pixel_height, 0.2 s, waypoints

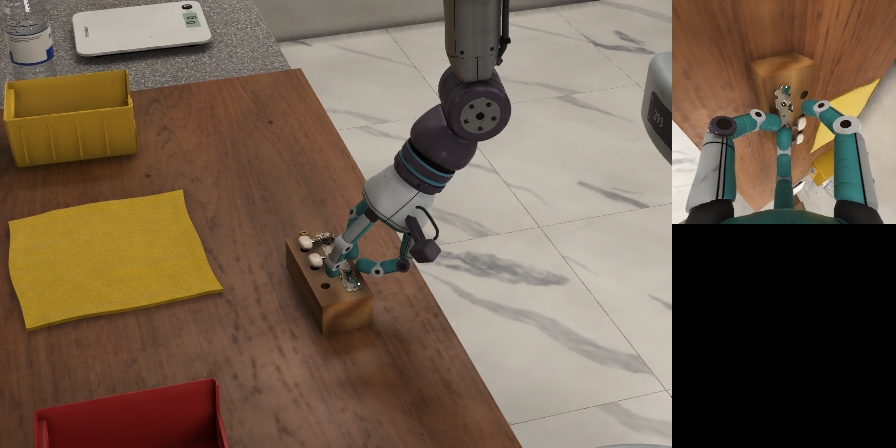R 11 710 945, -53 85 -4, -83 -51 25, 18, tips 0 -10 111, 24 14 125, -8 5 111. Camera 762, 0 57 82, 100 1 0

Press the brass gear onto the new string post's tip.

R351255063500499500501t500500500i501501500m500500500
